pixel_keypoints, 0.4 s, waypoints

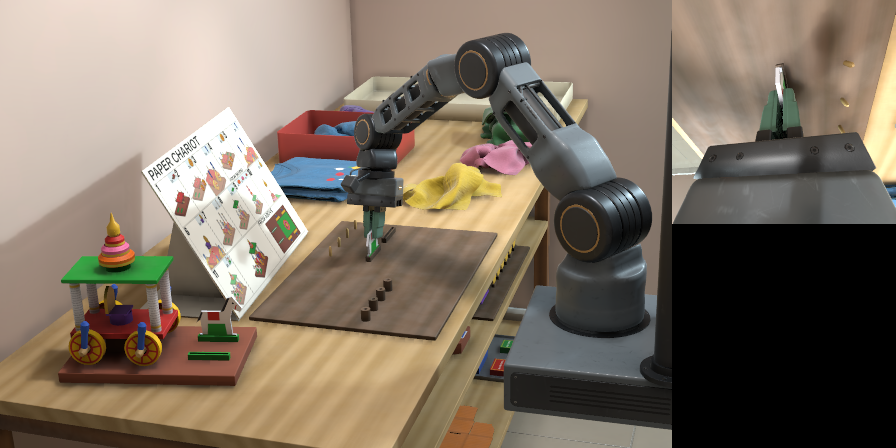R 72 14 2136, -4 99 10, -94 -7 33, 4. Base. Camera 815, -5 -94 -35

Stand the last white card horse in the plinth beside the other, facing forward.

R539412499543506499528505499 B500500500
